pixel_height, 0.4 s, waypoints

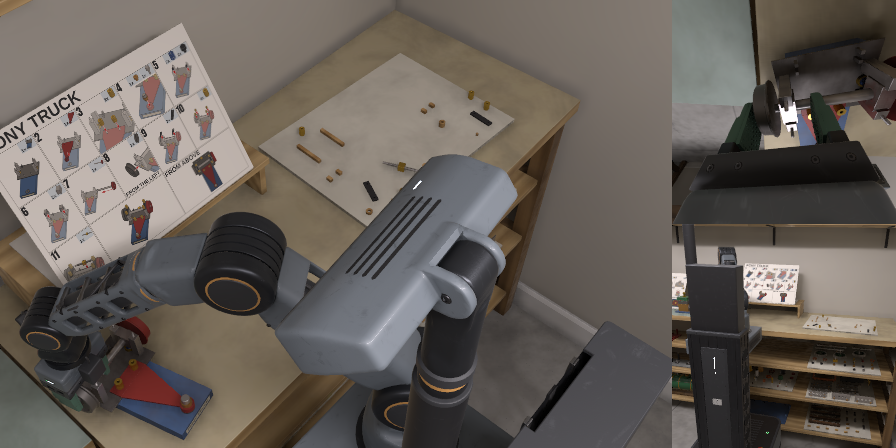R -399 1114 626, -1 100 3, 44 -2 90, 60. Base. Camera 1186, 0 76 65, 100 0 0

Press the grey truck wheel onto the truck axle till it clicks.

R086386058498500500474 B500500500
